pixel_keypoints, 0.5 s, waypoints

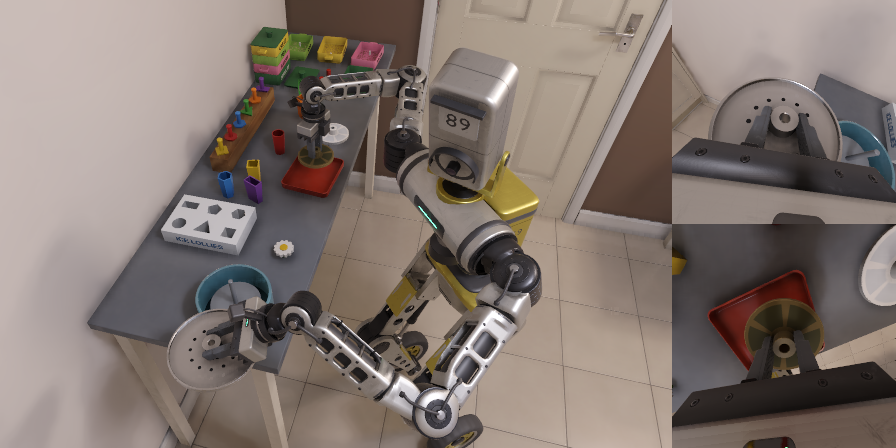R -63 -223 1529, 1 69 73, 49 -64 60, 28. L -238 230 968, -85 36 39, 0 -73 68, 35. Base. Camera 1044, 0 -68 -73

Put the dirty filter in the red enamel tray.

R477345503475399505481389501 L425651500379661496375693503 B500500500
